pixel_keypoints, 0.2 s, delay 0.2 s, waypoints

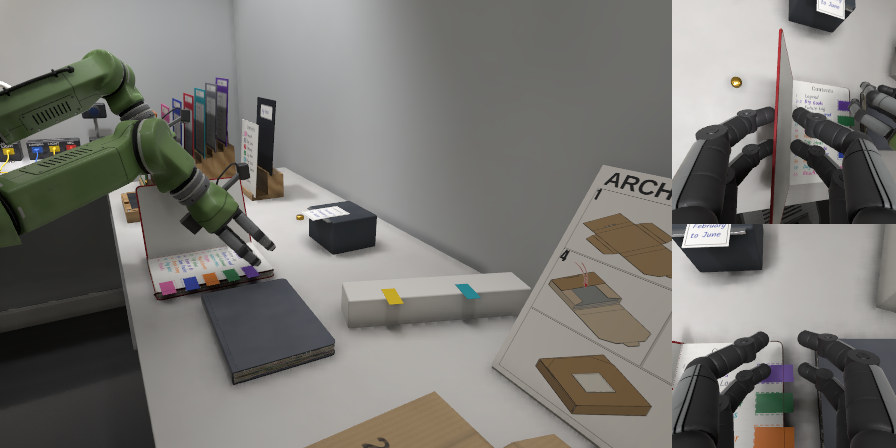R -142 43 769, 55 62 56, 47 32 -82, 27, tips 18 -22 146, 18 21 147, -18 22 147, -18 -22 147. L -298 -75 875, 51 80 32, 47 4 -88, 15, tips 18 15 147, 18 -15 146, -18 -15 146, -18 15 146. Base. Camera 379, 2 -94 -35

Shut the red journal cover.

R373440475417503475425514480t500500501i500499500m500499500r500501500 L317369500356444497354444503t500500500i500501500m500500500r500500500 B500500500
